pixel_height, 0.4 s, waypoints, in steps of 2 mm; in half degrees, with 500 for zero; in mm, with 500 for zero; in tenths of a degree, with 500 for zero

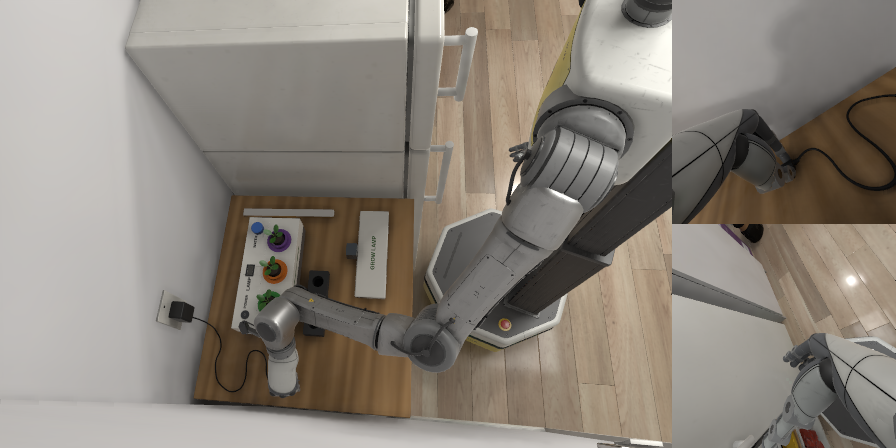R 403 1243 733, -95 29 -13, 17 81 56, 104, tips 9 -10 133, 25 112 135, 7 113 135, -11 113 131. L -269 1149 69, 0 100 0, 1 0 100, 0, tips 17 -39 134, 17 -62 135, 7 -48 72, -11 -44 63. Base. Camera 2046, -12 92 39, 99 13 0

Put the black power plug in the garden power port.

R515152402500500501500t500500500i500500500m500500500r500500500 L278372475516517509500t502478491i504521491m500499496r500498497 B500500500
